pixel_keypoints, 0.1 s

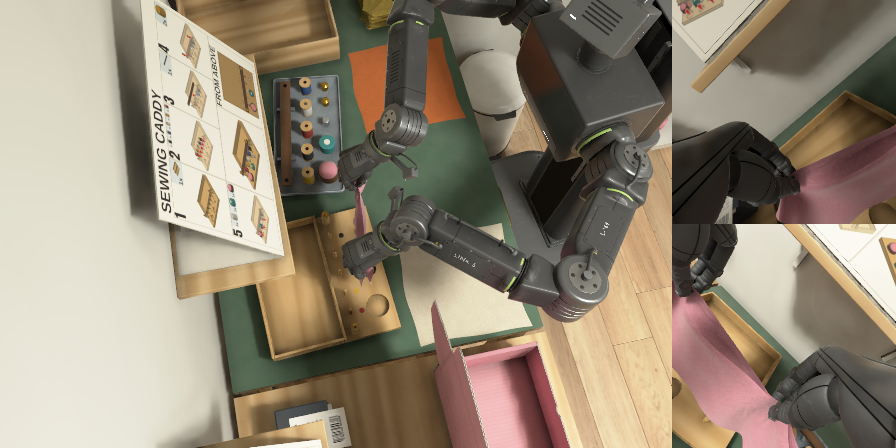R 41 -82 1357, 5 35 93, -96 26 -5, 0, tips 12 34 105, 17 45 105, 2 43 107, -10 38 102, -23 40 92. L 45 70 1300, 4 36 93, 96 -26 6, 0, tips 14 -35 105, 17 -47 105, 4 -43 106, -11 -38 103, -23 -40 91. Base. Camera 1458, -4 -36 -93

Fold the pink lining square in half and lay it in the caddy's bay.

R517402501523439501513443501t501515494i500495498m502493497r500500500l500500500 L520523501526550501516554501t500486495i499506497m500504497r500500500l500500500 B524499503
